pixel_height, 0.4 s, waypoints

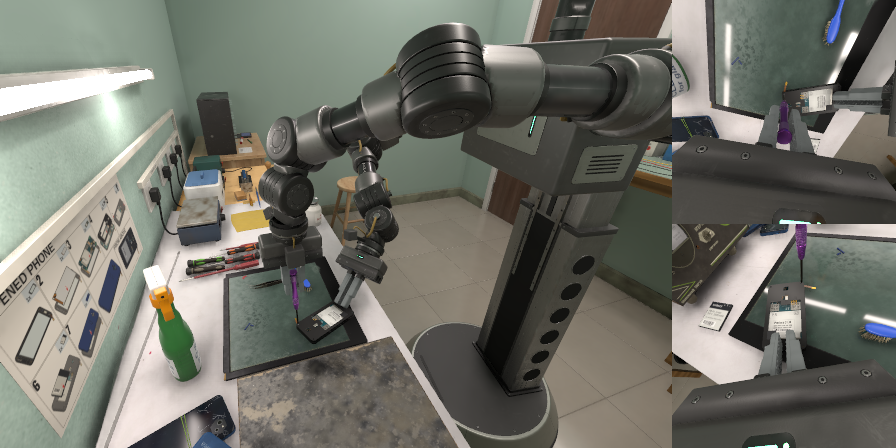R 14 492 535, -48 62 -62, -79 0 61, 8. L -86 405 482, 0 100 0, 94 0 34, 15. Camera 521, 0 48 88, 100 0 0

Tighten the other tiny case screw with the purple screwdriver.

R341301026501500500501 L295286114500575500485
